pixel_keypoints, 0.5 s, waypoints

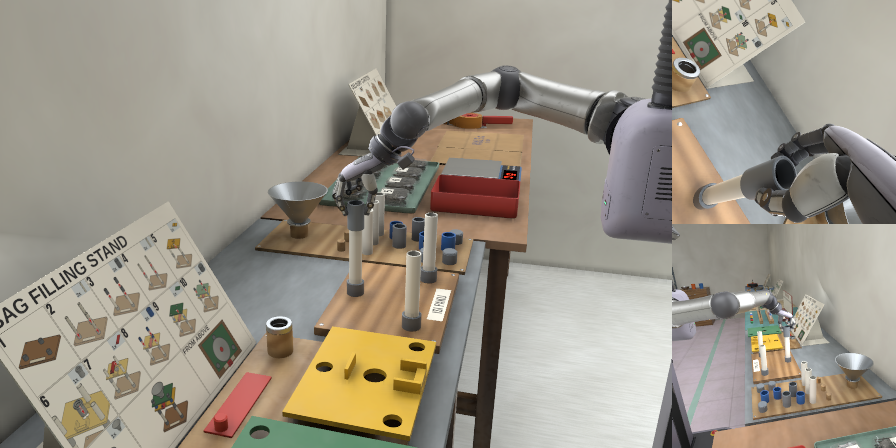R 38 -29 1219, 0 92 38, -99 -5 11, 27, tips 13 18 104, 20 57 105, 5 57 105, -8 36 47. Base. Camera 617, -1 -93 -37

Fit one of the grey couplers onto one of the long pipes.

R518398505526487504509486503t501514497i499493498m500492497r500499501 B500500500
